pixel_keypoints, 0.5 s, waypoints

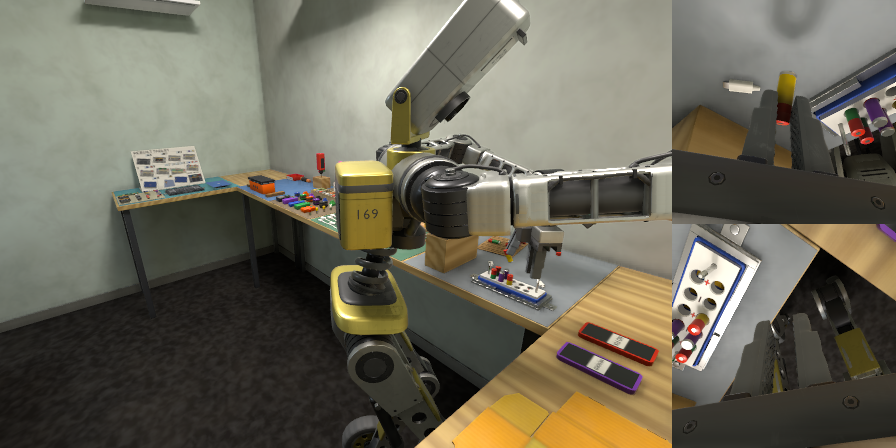R 465 110 776, 4 94 33, -16 33 -93, 16. L 531 80 1003, -30 91 30, -30 21 -93, 12. Base. Camera 498, -4 -94 -33

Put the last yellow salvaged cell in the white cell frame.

R704497499692563500698574500 L713505416680554426678549417 B500500500
